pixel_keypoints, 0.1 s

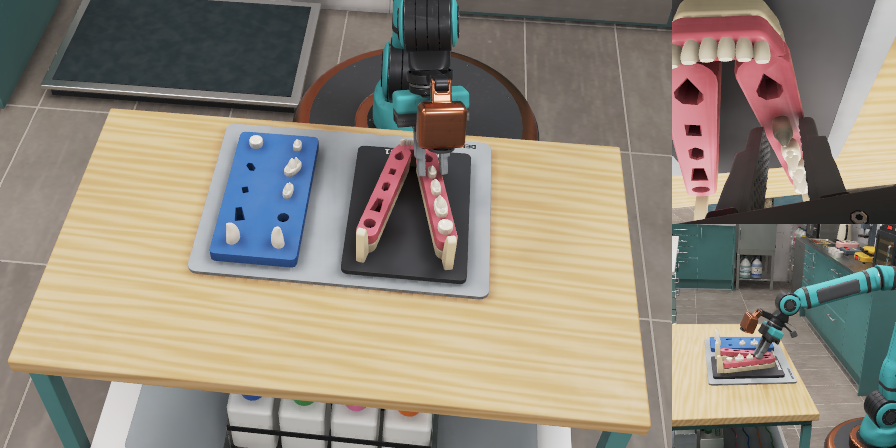R 150 -90 1470, 6 93 35, 99 -9 6, 24. Camera 1983, -1 -66 -76

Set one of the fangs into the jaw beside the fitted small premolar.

R592297499581411499608408499
